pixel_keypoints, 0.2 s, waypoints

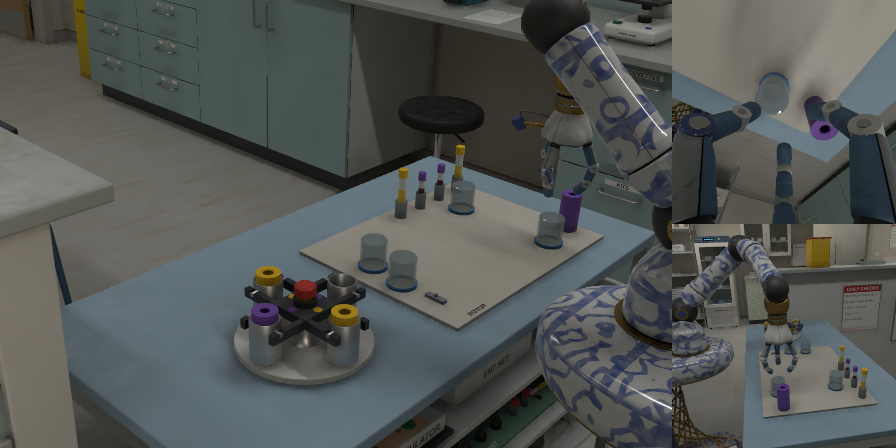R 426 -75 1644, -3 90 43, 69 -29 66, 54, tips 0 -35 147, 30 17 147, -30 18 147. Base. Camera 764, 3 -90 -44

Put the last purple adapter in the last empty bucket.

R740348519720444518741427520t500501500i500500500m500500500 B500500500
